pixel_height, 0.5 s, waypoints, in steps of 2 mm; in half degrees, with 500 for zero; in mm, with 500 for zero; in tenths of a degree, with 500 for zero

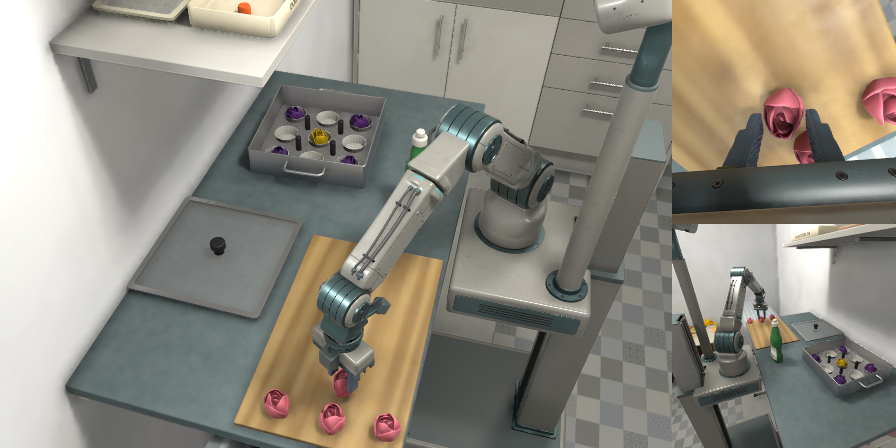R 9 1077 683, 0 100 0, 70 0 -72, 41. Base. Camera 2118, 0 70 71, 100 0 0

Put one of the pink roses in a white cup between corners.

R340320550500500500499
